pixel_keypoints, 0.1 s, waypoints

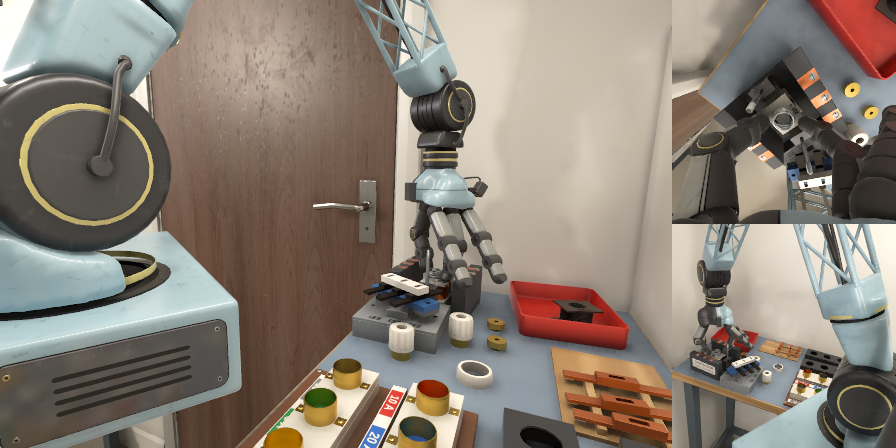R 183 75 677, 0 99 15, 30 14 -94, 39, tips 0 -32 176, 30 124 157, 0 30 179, -30 122 160. Camera 264, 0 -99 -17

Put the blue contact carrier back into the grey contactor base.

R602440491591535488607544495t500499500i500499500m500500500r500503497
